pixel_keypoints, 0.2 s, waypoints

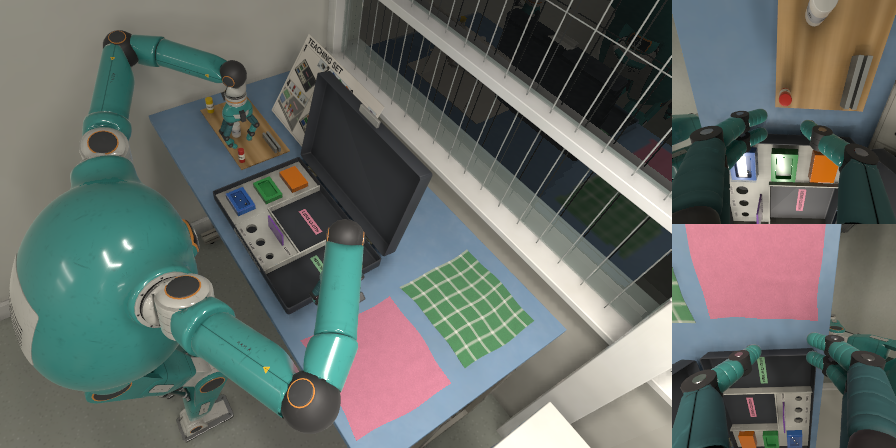R 1 166 1072, -7 59 80, -83 41 -38, 50, tips 0 -34 145, 12 33 147, -12 33 147. L -292 -260 1441, -7 60 80, 84 -40 37, 36, tips 0 27 146, 12 -26 147, -12 -26 146. Base. Camera 1129, 7 -60 -80

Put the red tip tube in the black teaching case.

R504566500513595501486618499t500499500i500500500m500500500 L400328515413369515394379513t500500500i500500500m500500500 B500500500
